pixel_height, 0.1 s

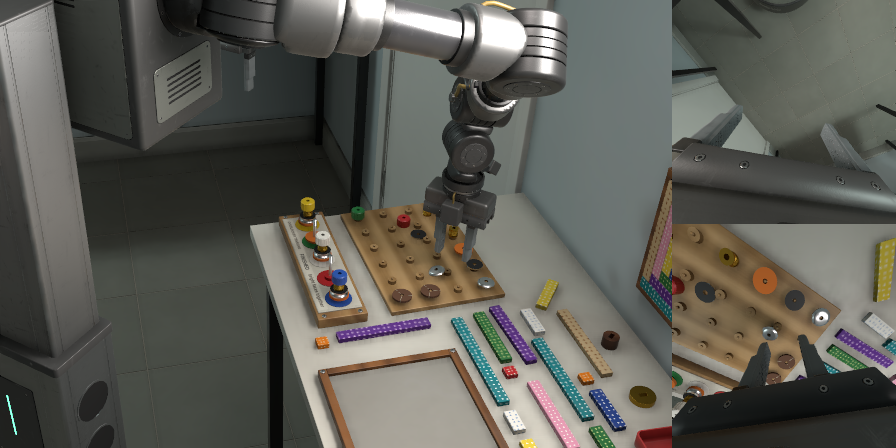R 236 936 1292, -1 100 0, 87 0 -48, 40. L -201 840 1739, 0 100 0, -88 0 48, 110. Camera 1010, 2 57 82, 100 -3 0

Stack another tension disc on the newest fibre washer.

R478257067500500500500 L223076170
